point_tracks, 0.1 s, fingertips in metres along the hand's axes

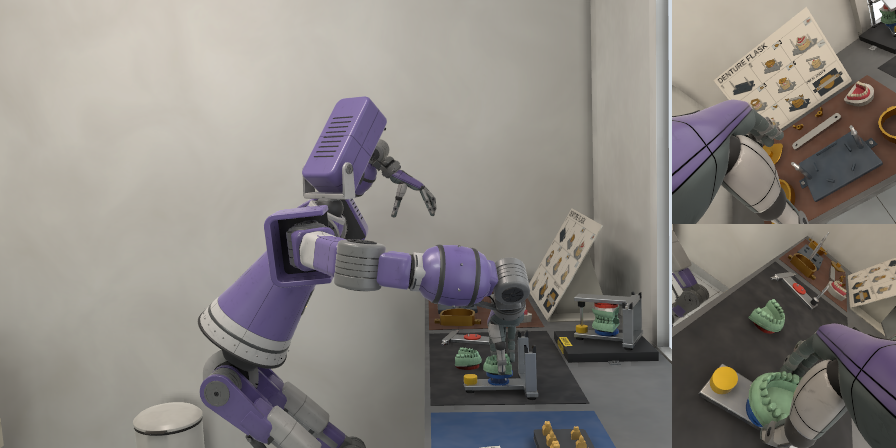R 342 290 1548, 6 99 12, 12 -13 99, 57, tips 15 13 124, 21 82 125, 4 87 125, -13 78 121. L 239 -35 2298, 6 99 12, -99 4 12, 96, tips 15 12 123, 21 -106 124, 4 -106 125, -13 -107 122. Base. Camera 558, -6 -99 -12
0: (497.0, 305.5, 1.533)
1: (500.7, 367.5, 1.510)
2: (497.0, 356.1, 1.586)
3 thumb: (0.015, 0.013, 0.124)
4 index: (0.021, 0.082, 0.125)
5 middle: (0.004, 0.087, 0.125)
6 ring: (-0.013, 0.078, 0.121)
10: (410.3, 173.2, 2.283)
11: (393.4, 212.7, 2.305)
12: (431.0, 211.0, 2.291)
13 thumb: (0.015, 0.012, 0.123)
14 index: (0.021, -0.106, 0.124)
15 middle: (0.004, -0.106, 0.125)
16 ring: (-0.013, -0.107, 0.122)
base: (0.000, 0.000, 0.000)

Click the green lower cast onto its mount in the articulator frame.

0: (496.5, 307.7, 1.532)
1: (499.9, 368.6, 1.517)
2: (496.9, 359.0, 1.578)
3 thumb: (0.018, 0.051, 0.114)
4 index: (0.020, 0.056, 0.120)
5 middle: (0.005, 0.071, 0.123)
6 ring: (-0.013, 0.077, 0.121)
10: (410.3, 173.2, 2.283)
11: (393.4, 212.8, 2.305)
12: (431.0, 211.0, 2.291)
